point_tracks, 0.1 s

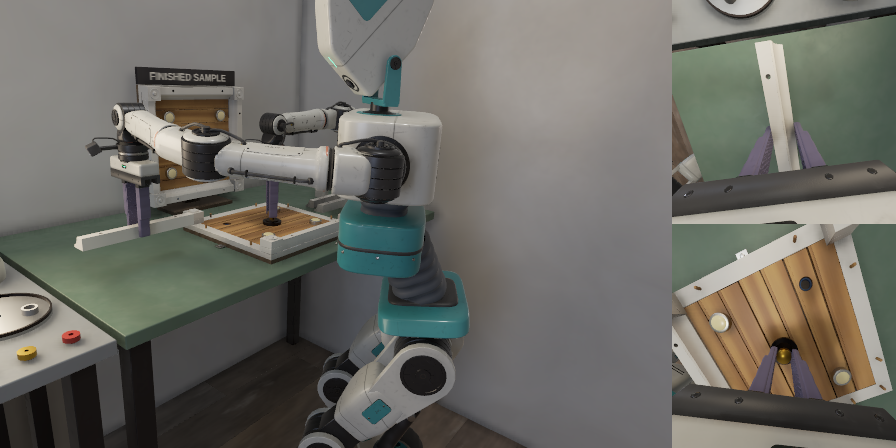R -192 -37 1448, -5 95 30, -34 -30 89, 26. L -464 12 1136, -6 95 30, -78 -23 58, 37. Base. Camera 476, 6 -95 -30
0: (271.4, 171.3, 1.412)
1: (272.5, 212.9, 1.427)
2: (269.1, 208.6, 1.468)
10: (134.2, 178.0, 1.100)
11: (131.3, 225.1, 1.153)
12: (144.6, 230.9, 1.119)
base: (0.000, 0.000, 0.000)

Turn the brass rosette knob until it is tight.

0: (271.5, 171.4, 1.411)
1: (269.2, 212.4, 1.430)
2: (272.3, 209.2, 1.464)
10: (134.2, 177.8, 1.099)
11: (132.2, 225.3, 1.150)
12: (143.6, 230.3, 1.122)
